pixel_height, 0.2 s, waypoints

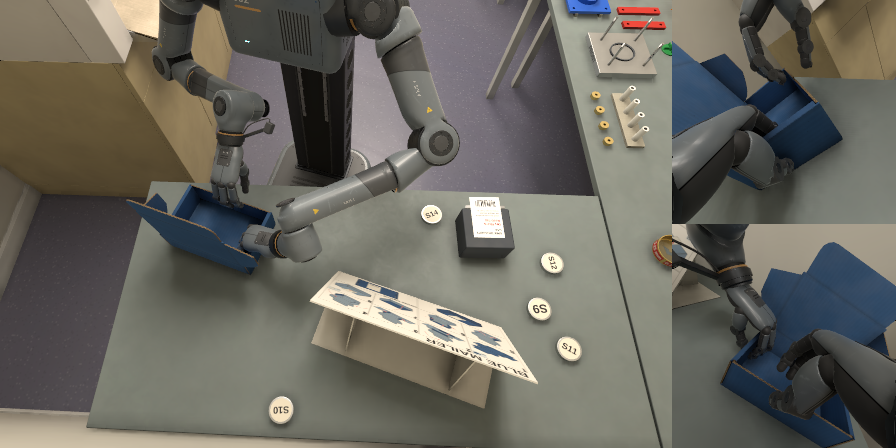R -253 916 496, 7 98 -19, -32 -16 -93, 29, tips 17 24 124, 26 71 125, 6 69 124, -14 67 121. L -207 988 387, -18 98 6, 93 19 -31, 4, tips 16 -38 122, 25 -58 124, 6 -59 123, -14 -61 120. Base. Camera 1020, -1 91 41, 100 1 0

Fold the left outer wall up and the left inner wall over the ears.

R254200102485499494501t500499500i500500500m500500500r499502500 L259245032500500500496t504477490i499513495m500508497r500503499 B500500500
